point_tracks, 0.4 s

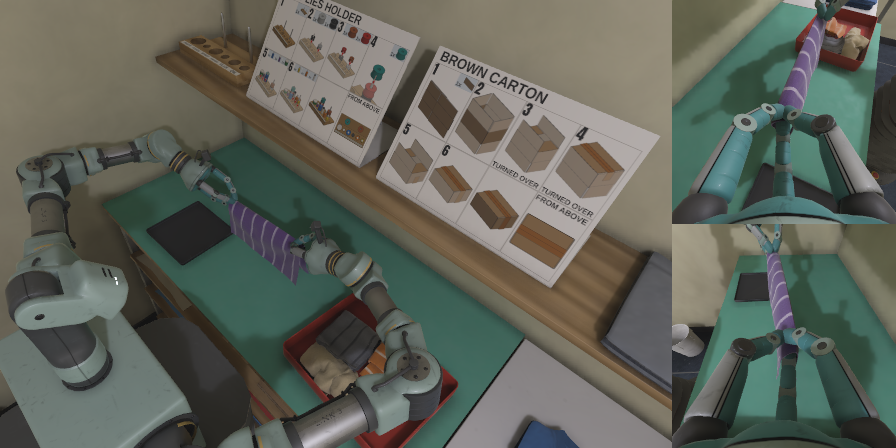R -100 56 1112, -65 -21 73, 74 3 67, 0, tips 0 -5 147, 6 2 147, -3 9 147. L -297 -70 1218, 78 59 18, -3 33 -94, 0, tips 0 5 148, 6 -3 148, -8 -6 148. Base. Camera 1043, 6 -70 -71
0: (325.7, 257.7, 1.024)
1: (293.0, 245.0, 1.105)
2: (299.3, 244.9, 1.118)
3: (0.000, -0.005, 0.147)
4: (0.006, 0.002, 0.147)
5: (-0.003, 0.009, 0.147)
10: (193.8, 171.8, 1.197)
11: (228.8, 199.0, 1.209)
12: (230.6, 197.0, 1.228)
13: (0.000, 0.005, 0.148)
14: (0.006, -0.003, 0.148)
15: (-0.008, -0.006, 0.148)
base: (0.000, 0.000, 0.000)

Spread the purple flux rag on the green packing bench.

0: (329.7, 266.6, 1.069)
1: (291.9, 253.8, 1.137)
2: (310.0, 253.4, 1.178)
3: (0.000, 0.023, 0.127)
4: (-0.026, -0.015, 0.118)
5: (0.026, -0.015, 0.117)
10: (201.6, 182.5, 1.242)
11: (233.4, 211.0, 1.235)
12: (238.7, 204.5, 1.294)
13: (0.000, -0.024, 0.127)
14: (-0.028, 0.016, 0.116)
15: (0.028, 0.016, 0.116)
